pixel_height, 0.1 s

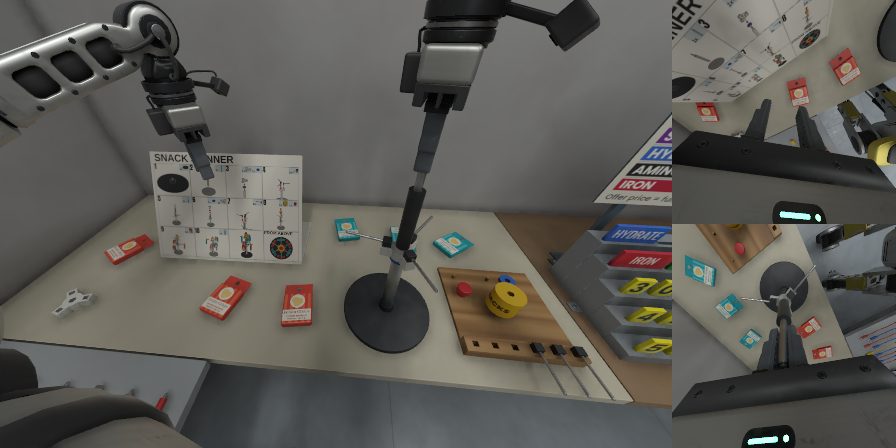R 118 126 283, 0 100 0, -41 0 -91, 12. L -266 204 415, 0 100 0, 64 0 -76, 36. Base. Head 20 40. Camera 506, 0 64 77, 100 0 0

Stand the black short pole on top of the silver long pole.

R423159379500500500511 L202168302 B500500500
